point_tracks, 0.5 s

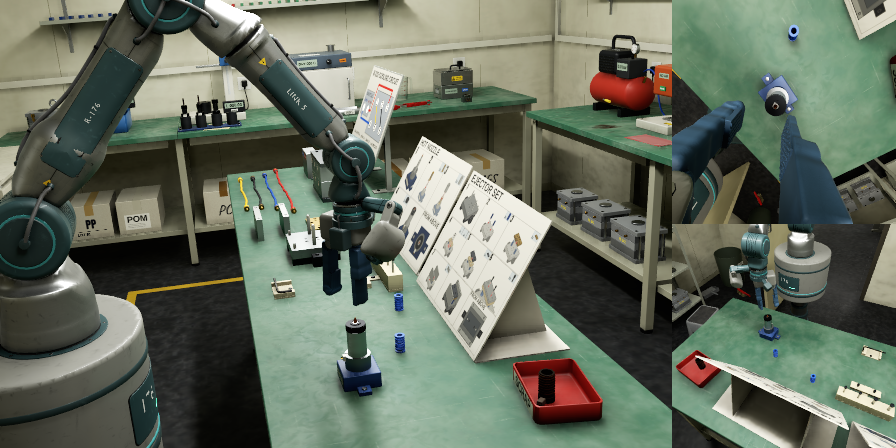R 38 126 1279, 7 95 30, 75 15 -65, 49. Base. Camera 684, -7 -95 -30
0: (352.3, 230.2, 1.243)
1: (341.9, 290.9, 1.301)
2: (372.1, 299.2, 1.257)
base: (0.000, 0.000, 0.000)

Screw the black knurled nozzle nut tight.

0: (318.0, 206.7, 1.216)
1: (304.0, 268.7, 1.281)
2: (342.7, 279.0, 1.223)
